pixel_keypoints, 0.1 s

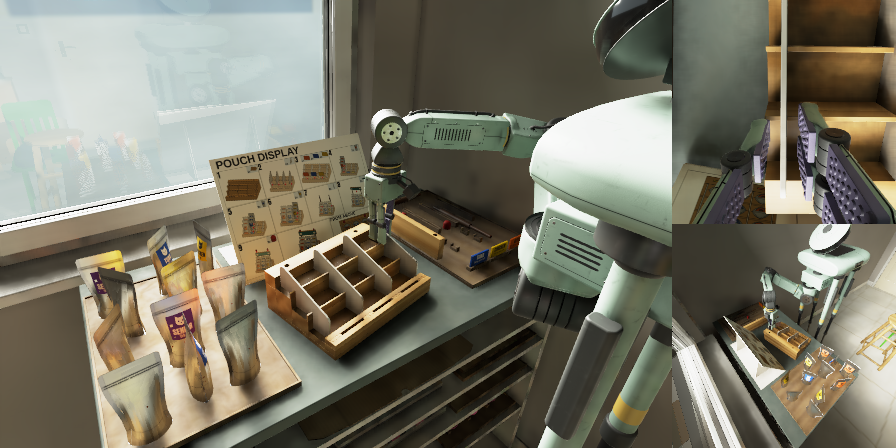R 109 18 966, 0 88 47, -71 33 -62, 22. Base. Camera 585, 0 -88 -48

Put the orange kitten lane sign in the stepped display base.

R548439499551505499539514499 B500500500
